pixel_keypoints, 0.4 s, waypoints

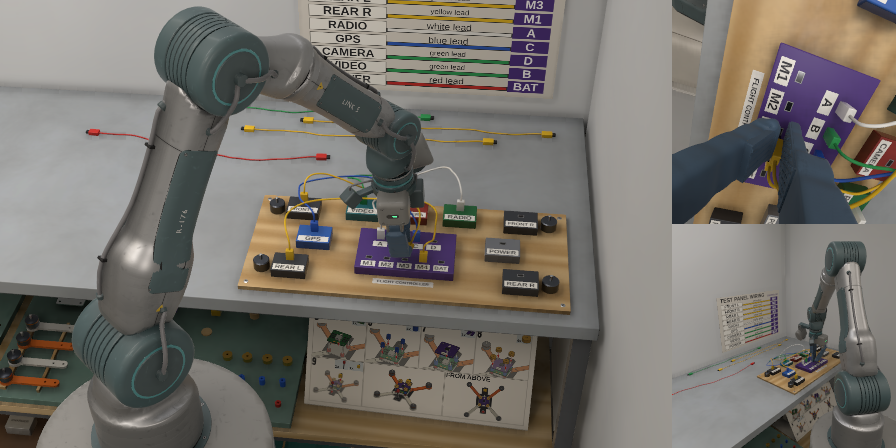R 107 37 1691, 13 72 68, 9 -69 71, 6. Base. Camera 1964, -3 -76 -65

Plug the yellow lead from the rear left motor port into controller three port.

R556456505562542506563530503 B500500500
